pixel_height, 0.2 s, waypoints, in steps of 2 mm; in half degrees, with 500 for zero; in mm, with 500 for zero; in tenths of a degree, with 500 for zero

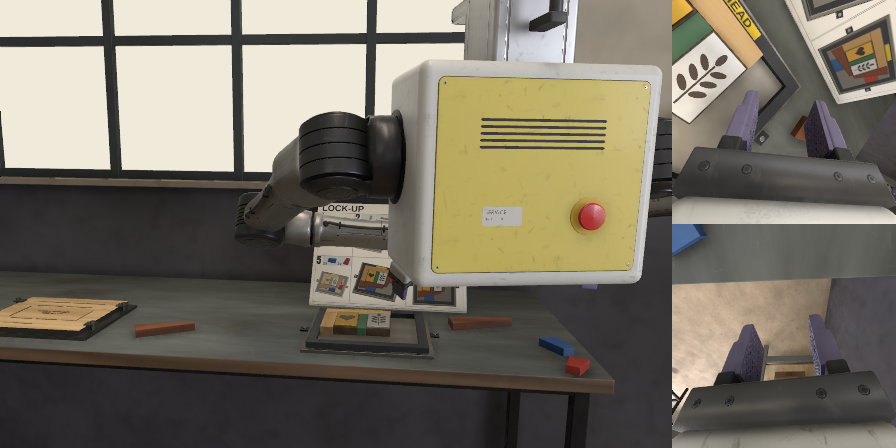R 587 314 1189, -10 99 0, -4 0 100, 49. L 174 327 1179, 1 76 64, 77 -42 49, 49. Base. Camera 1288, 0 15 99, 100 -1 0

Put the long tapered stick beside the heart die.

L413286478491475476500 B500500500
